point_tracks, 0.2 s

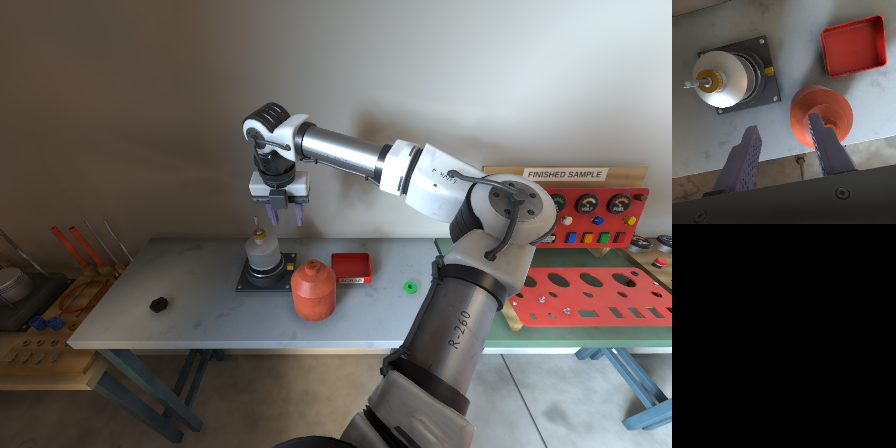R -110 -10 606, 0 66 75, 100 0 0, 46. Base. Camera 1476, 0 -78 -63
0: (278.3, 177.0, 0.516)
1: (272.5, 218.5, 0.606)
2: (301.2, 218.4, 0.606)
base: (0.000, 0.000, 0.000)

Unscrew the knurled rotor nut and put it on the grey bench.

0: (257.9, 162.3, 0.534)
1: (260.0, 203.8, 0.629)
2: (282.9, 210.8, 0.607)
